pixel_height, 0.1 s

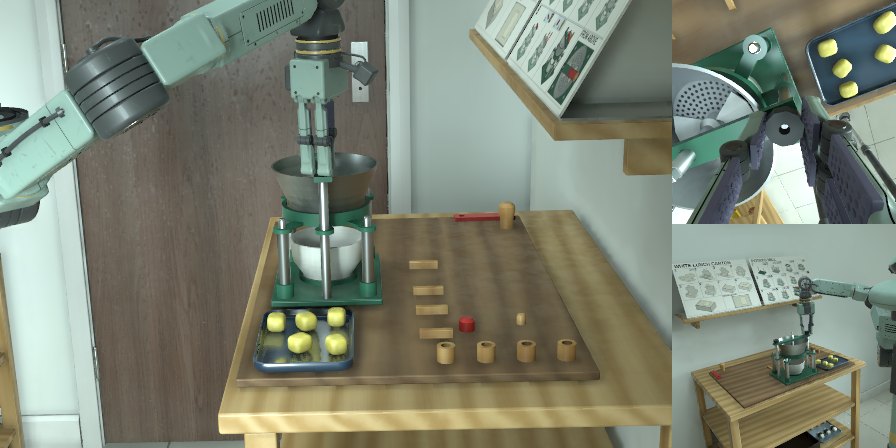R -31 354 1498, 0 100 0, -40 0 -91, 27. Base. Camera 589, -1 29 96, 100 3 0

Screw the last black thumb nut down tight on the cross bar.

R321159234500554500473 B500500500
